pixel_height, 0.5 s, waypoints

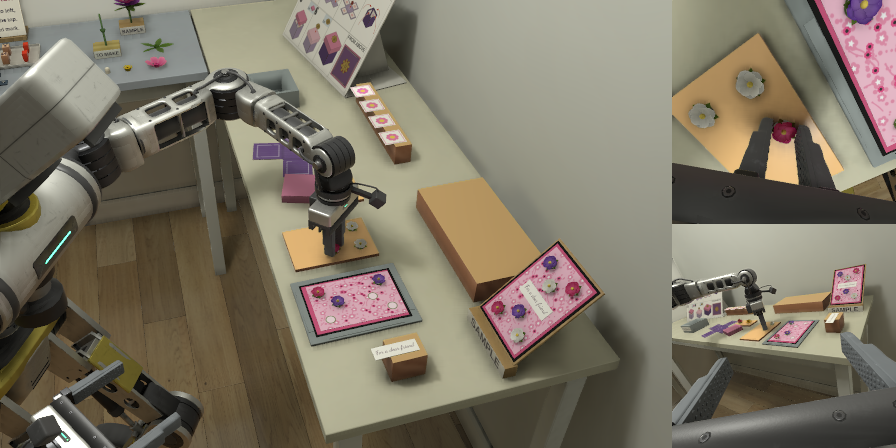R -250 749 533, 66 7 75, 75 2 -66, 110. L -1 903 997, 1 100 0, -49 0 -87, 24. Base. Camera 929, 0 65 76, 100 0 0

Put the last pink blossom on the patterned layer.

R141396179 L333242030500500500498 B500500500
